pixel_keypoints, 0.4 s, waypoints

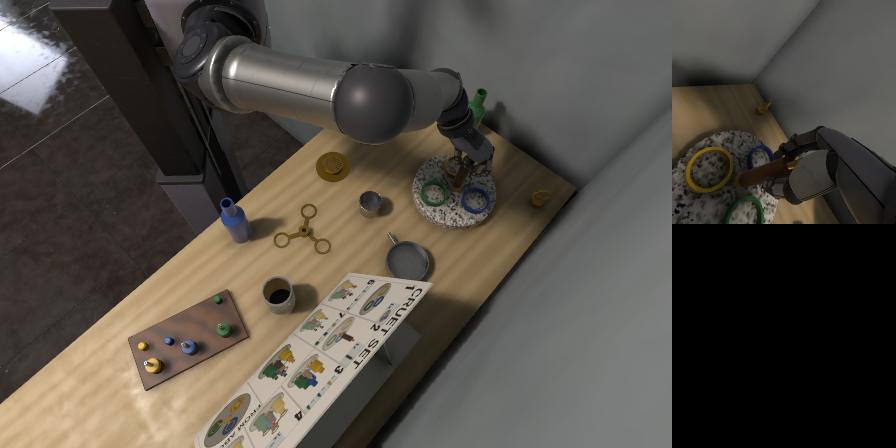R 267 -119 880, -1 41 91, 86 47 -21, 22, tips 13 21 105, 20 56 105, 6 56 106, -8 34 55. Base. Camera 873, 0 -42 -91

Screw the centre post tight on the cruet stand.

R647356500620409496638412504t500503500i500497500m500497500r500500500 B500500500
